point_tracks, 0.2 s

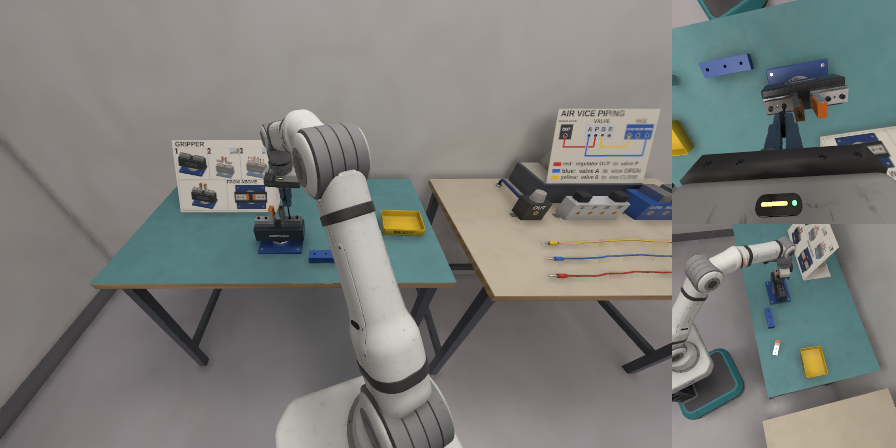R -163 -72 809, 0 74 67, -100 -5 6, 4. Base. Head -17 41. Camera 669, 0 -75 -66
0: (280.8, 169.3, 0.729)
1: (289.7, 201.6, 0.808)
2: (282.5, 201.3, 0.810)
base: (0.000, 0.000, 0.000)
head: (-0.290, 0.722)

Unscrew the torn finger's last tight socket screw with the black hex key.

0: (280.3, 169.3, 0.729)
1: (288.1, 202.4, 0.805)
2: (283.4, 200.5, 0.813)
head: (-0.290, 0.721)
